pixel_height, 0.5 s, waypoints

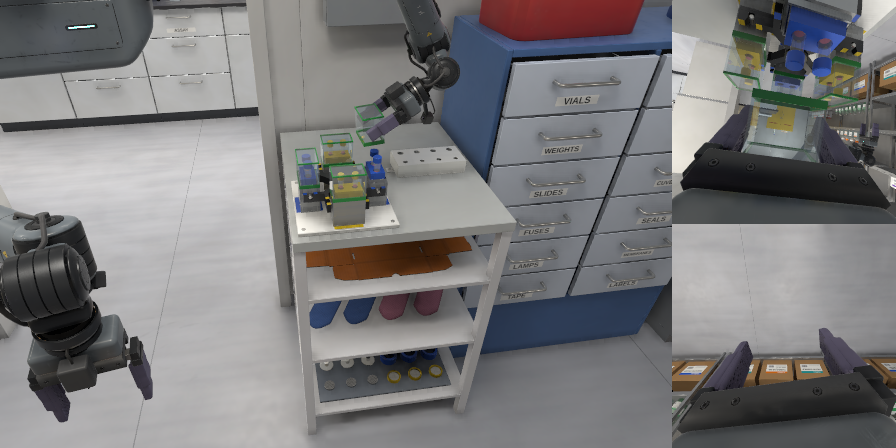R -312 547 362, 0 100 0, 95 0 31, 94. L 73 467 1039, -83 54 -17, 20 0 -98, 83. Base. Camera 679, -1 59 81, 100 1 0

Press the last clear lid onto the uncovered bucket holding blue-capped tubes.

R104395132 L374138184498506508490 B500500500
